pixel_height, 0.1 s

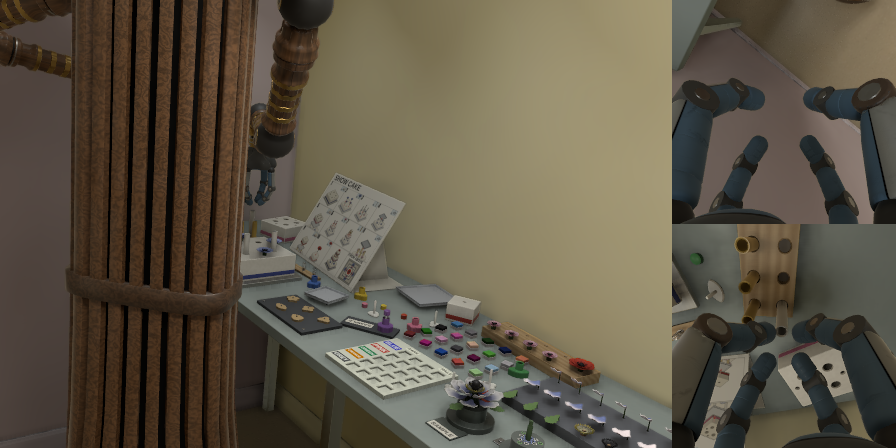R -223 552 2319, 0 100 0, 40 0 92, 31, tips 0 -25 178, 25 0 179, 0 25 179, -25 0 179. L -659 467 2127, 0 100 0, 49 0 -87, 60, tips 0 40 179, 40 0 179, 0 -40 178, -39 0 179. Base. Camera 709, 3 25 97, 99 -10 0

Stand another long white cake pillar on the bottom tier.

R253199153500500500499t500500500i500500500m500500500r500500500 L106171242500500500501t500500500i500500500m500499500r499500500 B500500500
